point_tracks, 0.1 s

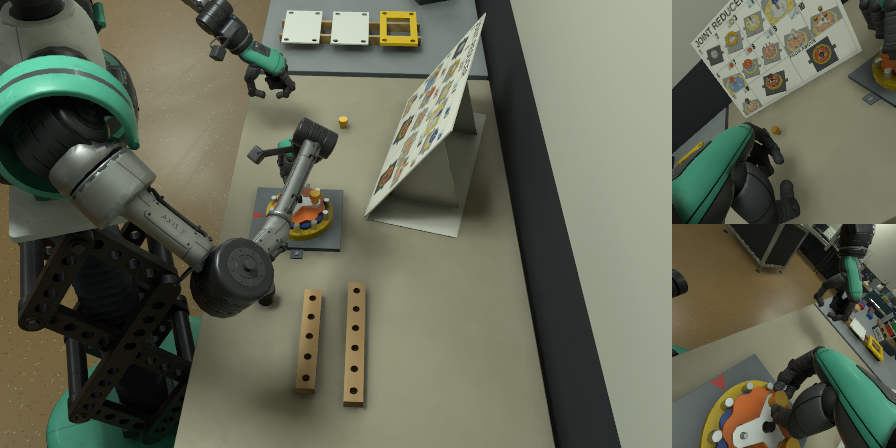R -87 -82 1436, -1 68 73, -33 -69 64, 12, tips 14 33 124, 24 60 125, 5 60 124, -9 40 59, -21 39 53. L -144 -280 1599, 1 70 72, -100 -3 3, 11, tips 17 -28 106, 17 -66 108, 6 -44 74, -10 -40 66, -21 -39 59. Base. Camera 1051, 0 -70 -72
0: (289.7, 135.5, 1.349)
1: (294.1, 187.2, 1.426)
2: (289.4, 176.6, 1.446)
3: (0.014, 0.033, 0.124)
4: (0.024, 0.060, 0.125)
5: (0.005, 0.060, 0.124)
6: (-0.009, 0.040, 0.059)
7: (-0.021, 0.039, 0.053)
10: (266.2, 50.8, 1.513)
11: (263.3, 97.5, 1.600)
12: (277.2, 97.8, 1.599)
13: (0.017, -0.028, 0.106)
14: (0.017, -0.066, 0.108)
15: (0.006, -0.044, 0.074)
16: (-0.010, -0.040, 0.066)
17: (-0.021, -0.039, 0.059)
base: (0.000, 0.000, 0.000)

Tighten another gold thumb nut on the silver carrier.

0: (288.1, 135.2, 1.348)
1: (290.5, 184.7, 1.429)
2: (292.3, 177.7, 1.443)
3: (0.017, 0.051, 0.118)
4: (0.023, 0.054, 0.123)
5: (0.006, 0.054, 0.121)
6: (-0.009, 0.041, 0.057)
7: (-0.021, 0.040, 0.052)
10: (266.3, 50.8, 1.514)
11: (263.4, 97.5, 1.600)
12: (277.2, 97.7, 1.599)
13: (0.018, -0.028, 0.106)
14: (0.018, -0.066, 0.107)
